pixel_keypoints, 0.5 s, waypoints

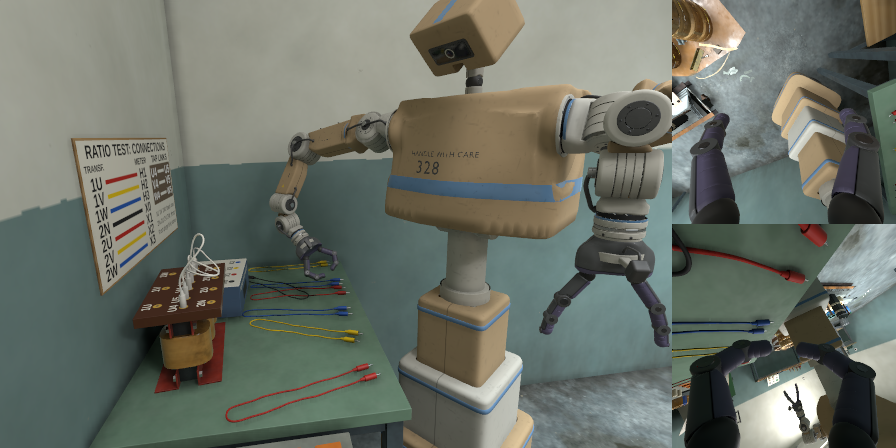R -21 165 1213, 63 72 -28, 77 -52 37, 25, tips 0 -21 130, 0 21 130. L 399 161 550, 3 97 24, -96 -4 28, 126, tips 0 75 146, 0 -74 147. Base. Camera 531, -3 -97 -23

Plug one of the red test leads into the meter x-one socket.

R479535515499578531505569547t500500500i500501500 L775545500 B500500500
